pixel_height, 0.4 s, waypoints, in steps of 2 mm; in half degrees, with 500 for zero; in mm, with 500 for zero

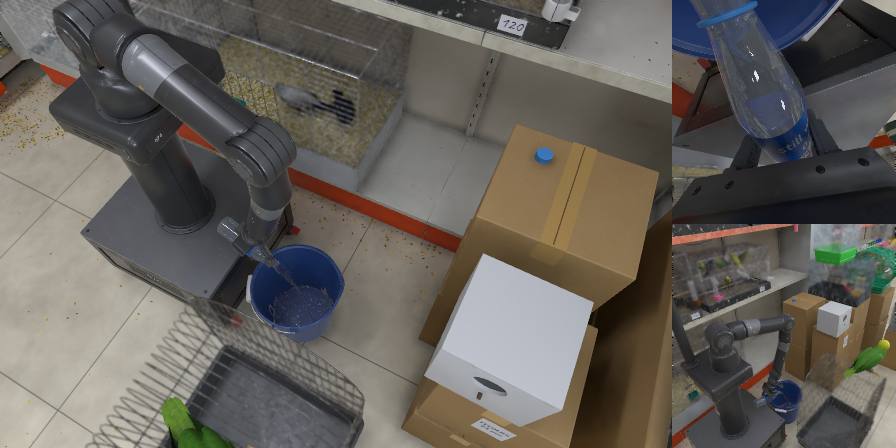R -309 1241 665, -39 87 30, -60 0 -80, 58. Camera 1579, -2 86 50, 100 2 0

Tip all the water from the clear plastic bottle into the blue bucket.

R243240170509500512494
